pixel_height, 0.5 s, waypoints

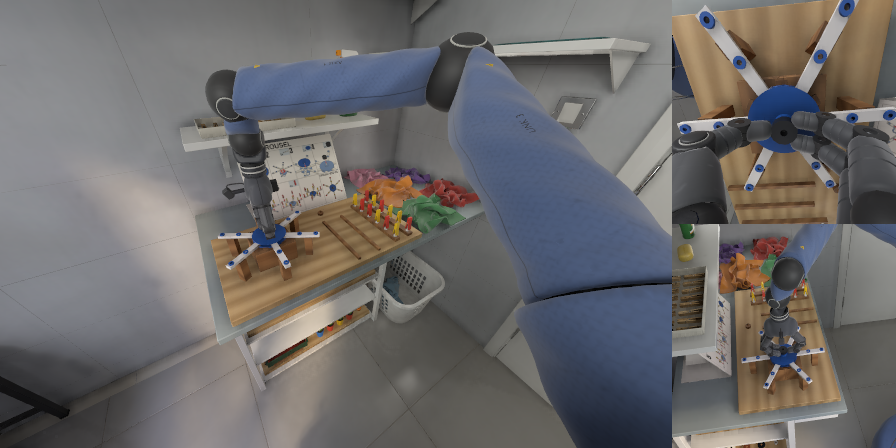R -203 401 536, 1 100 0, -40 1 92, 21, tips 0 -25 159, 15 18 160, -15 19 160. Base. Head -10 35. Camera 516, 0 58 82, 100 0 0

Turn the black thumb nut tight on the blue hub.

R267229115500499500517t500494500i500511500m500510500 B500501500 E501500
